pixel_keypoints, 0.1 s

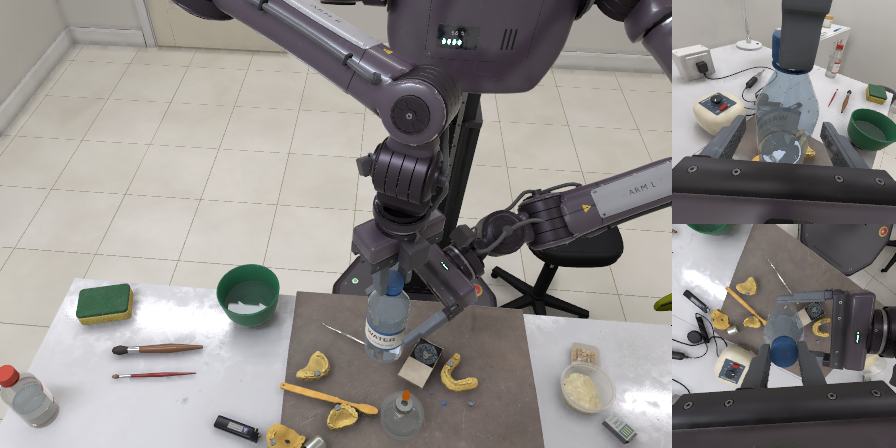R 79 77 764, 0 66 75, 86 -38 34, 30. L 84 137 834, -81 59 -6, -51 -64 57, 88. Camera 913, 0 -66 -75

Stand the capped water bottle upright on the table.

R548499497528593500556576495 L633544503552577502592653502
